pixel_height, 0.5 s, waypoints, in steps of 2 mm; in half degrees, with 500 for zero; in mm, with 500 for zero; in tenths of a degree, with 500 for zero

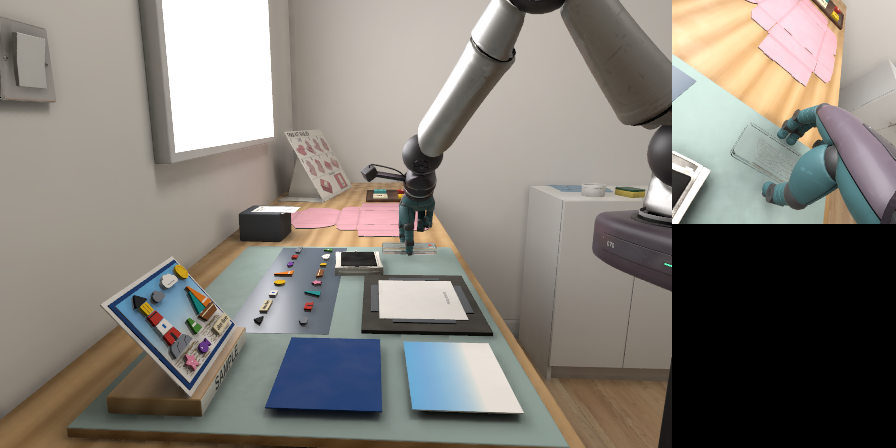R 156 270 999, 0 100 0, 8 0 100, 56, tips 15 11 124, 24 82 125, 7 82 125, -10 40 66, -22 40 59. Base. Camera 1123, 0 22 98, 100 2 0

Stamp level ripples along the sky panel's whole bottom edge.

R407244426500499500470t500513500i500486500m500486500r500500500l500500500 B500500500
